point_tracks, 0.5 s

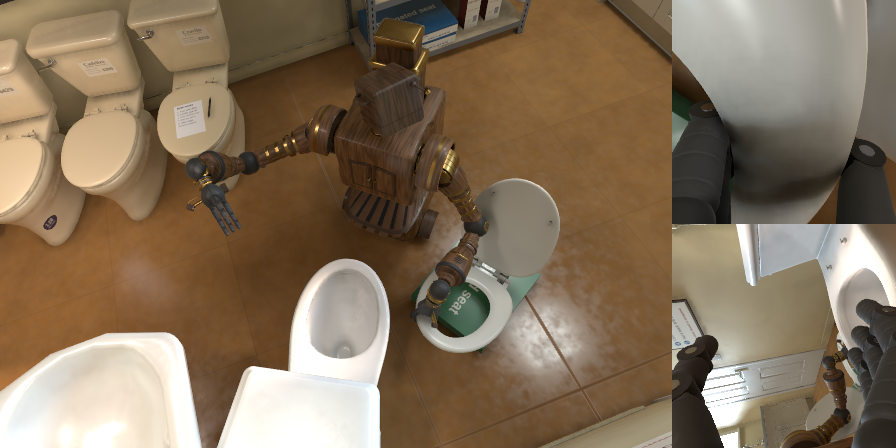R -362 -7 1530, 54 80 -26, -3 33 94, 116, tips 0 -68 145, 23 66 147, 0 65 147, -23 66 147. L 350 398 1866, -15 66 74, -99 -10 -11, 4, tips 0 13 141, 23 -7 145, 0 -9 144, -23 -13 144. Camera 2027, -12 -48 -87
0: (210.6, 192.9, 1.561)
1: (223.2, 213.9, 1.466)
2: (231.1, 227.3, 1.594)
3: (0.000, -0.068, 0.145)
4: (0.023, 0.066, 0.147)
5: (0.000, 0.065, 0.147)
6: (-0.023, 0.066, 0.147)
10: (429.3, 304.8, 1.778)
11: (417.6, 319.9, 1.865)
12: (423.1, 320.3, 1.868)
13: (0.000, 0.013, 0.141)
14: (0.023, -0.007, 0.145)
15: (0.000, -0.009, 0.144)
16: (-0.023, -0.013, 0.144)

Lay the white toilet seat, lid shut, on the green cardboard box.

0: (210.6, 192.8, 1.561)
1: (223.3, 213.8, 1.466)
2: (231.1, 227.3, 1.594)
5: (0.000, 0.066, 0.147)
10: (427.9, 309.3, 1.802)
11: (416.5, 323.5, 1.890)
12: (421.1, 323.8, 1.893)
13: (0.000, -0.002, 0.135)
14: (0.023, -0.005, 0.144)
15: (0.000, -0.001, 0.142)
16: (-0.023, -0.007, 0.143)
